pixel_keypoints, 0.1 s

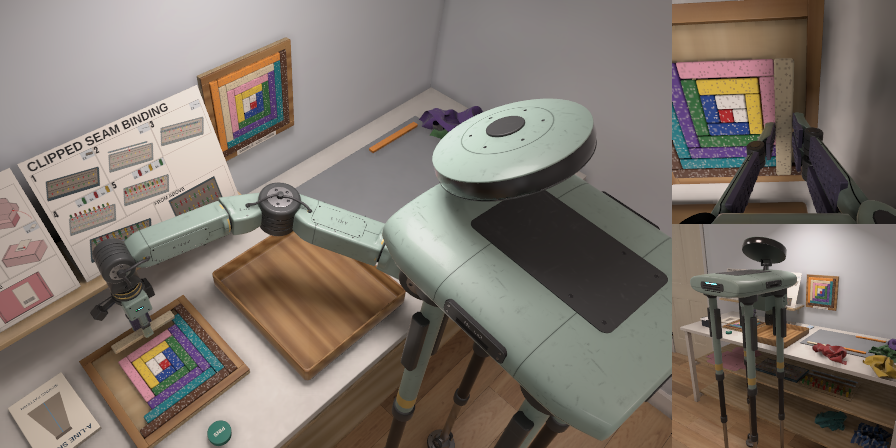R -449 239 1298, -1 67 74, -65 -57 51, 21. Base. Camera 1203, 2 -67 -74

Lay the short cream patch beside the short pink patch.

R292612506309662507303650503
